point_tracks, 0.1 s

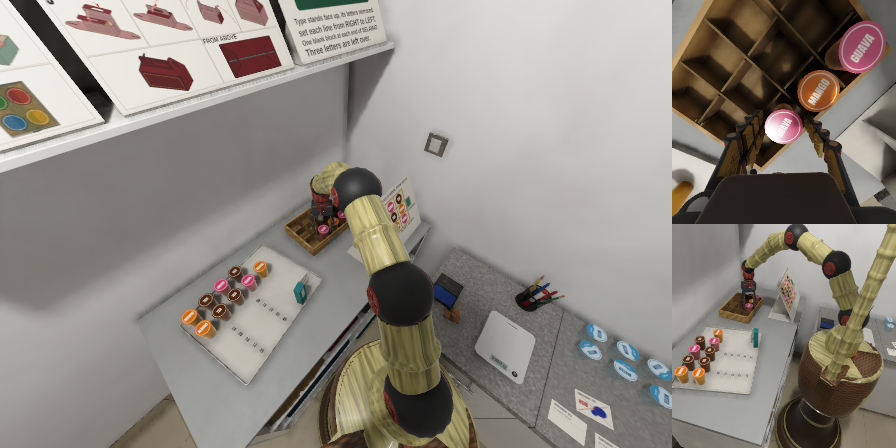R -61 25 1103, 0 66 76, 100 -2 1, 65. Base. Camera 1752, 0 -65 -76
0: (321.4, 211.2, 1.012)
1: (314.0, 228.3, 1.102)
2: (331.3, 228.0, 1.103)
base: (0.000, 0.000, 0.000)

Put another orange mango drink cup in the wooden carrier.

0: (321.4, 210.6, 1.008)
1: (313.9, 227.8, 1.099)
2: (331.3, 227.5, 1.099)
